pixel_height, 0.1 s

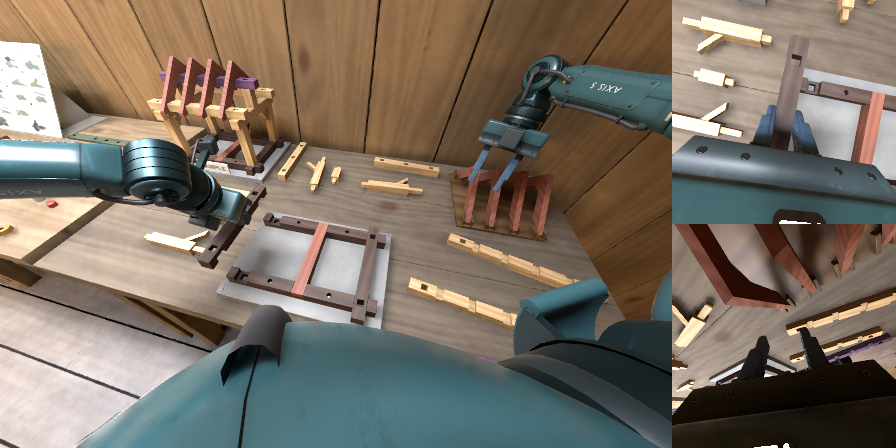R 347 321 423, -26 91 -32, 77 0 -64, 44. L -206 342 328, 4 88 48, 96 9 -25, 23. Base. Head -15 48. Camera 443, 0 74 67, 100 0 0

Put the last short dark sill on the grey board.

R484180122 L252226086500500501477 E500500
